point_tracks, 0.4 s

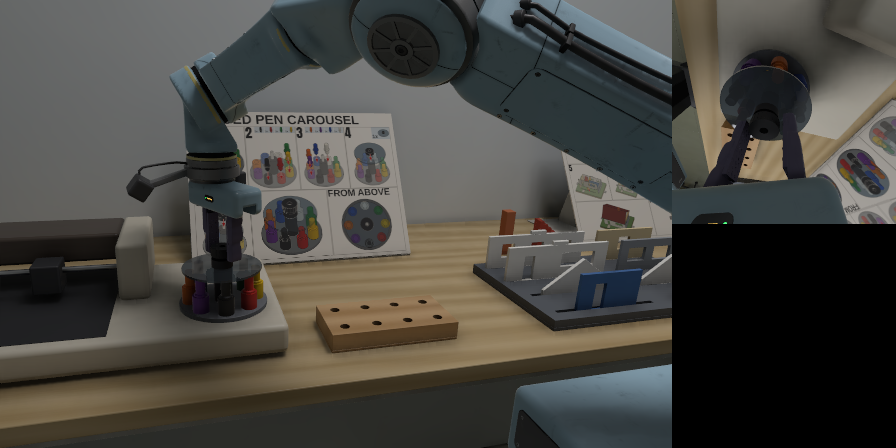R -162 26 705, -3 96 28, -72 -22 66, 38. Camera 358, 4 -96 -29
0: (210.5, 152.9, 0.671)
1: (226.4, 247.7, 0.685)
2: (201.6, 237.2, 0.724)

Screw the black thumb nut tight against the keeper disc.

0: (210.9, 153.8, 0.666)
1: (219.2, 245.4, 0.695)
2: (209.1, 242.1, 0.706)
